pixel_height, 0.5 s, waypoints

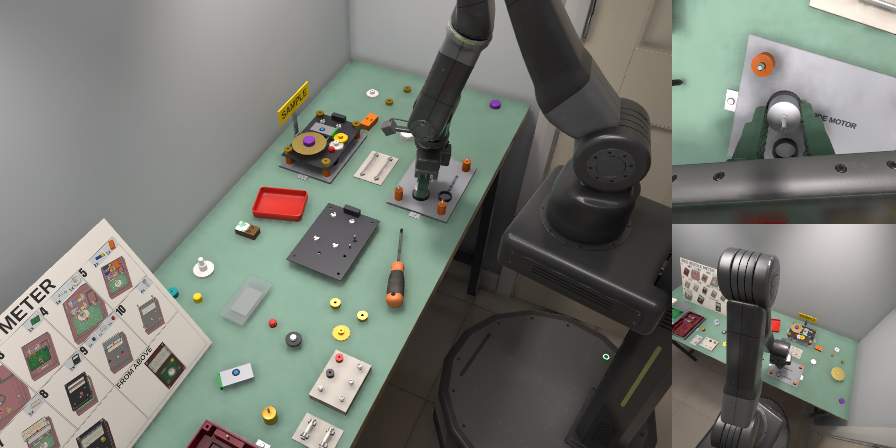R 142 911 951, -8 100 1, 14 0 99, 30. Base. Camera 947, -4 73 68, 100 5 0

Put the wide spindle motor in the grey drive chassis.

R421187030500500500515 B500500500
